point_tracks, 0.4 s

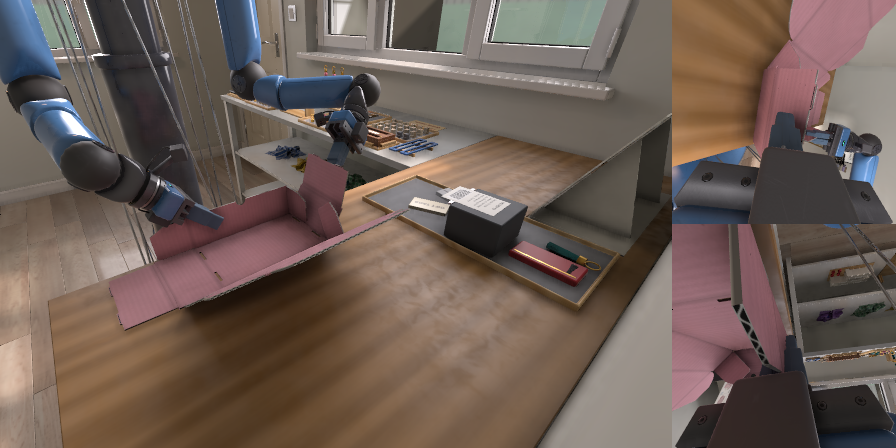R -250 -8 673, 57 36 74, -63 -38 68, 7. L -9 -120 720, -35 89 -30, -49 -45 -75, 0. Base. Camera 1158, 0 -85 -53
0: (155.3, 193.8, 0.585)
1: (215.0, 221.4, 0.664)
2: (210.0, 216.6, 0.682)
10: (349.5, 124.3, 0.756)
11: (328.8, 165.5, 0.712)
12: (333.3, 170.7, 0.728)
base: (0.000, 0.000, 0.000)

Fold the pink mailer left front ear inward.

0: (155.6, 194.3, 0.585)
1: (214.4, 221.1, 0.667)
2: (210.5, 217.4, 0.681)
10: (332.8, 117.1, 0.717)
11: (311.6, 160.9, 0.672)
12: (321.3, 169.6, 0.698)
